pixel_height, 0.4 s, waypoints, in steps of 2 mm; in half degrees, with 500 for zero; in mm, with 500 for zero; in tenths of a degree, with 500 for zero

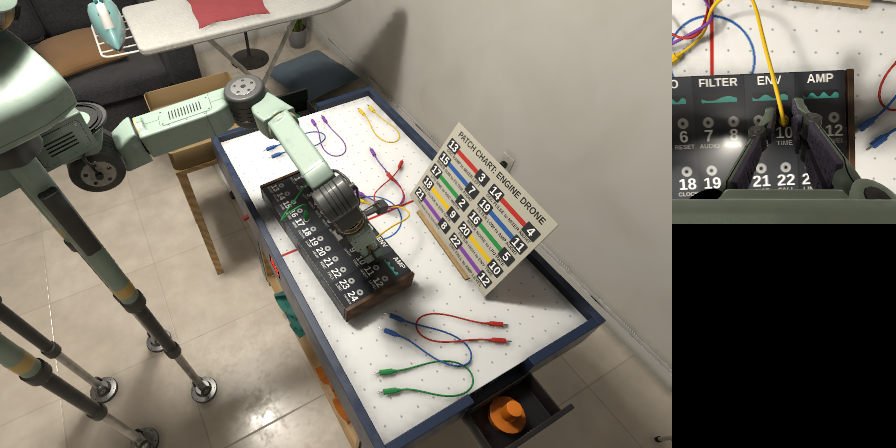R 83 820 579, 33 93 18, 48 0 -88, 20. Base. Camera 1660, 0 78 63, 100 0 0

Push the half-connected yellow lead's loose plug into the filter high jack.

R366245430 B500500500
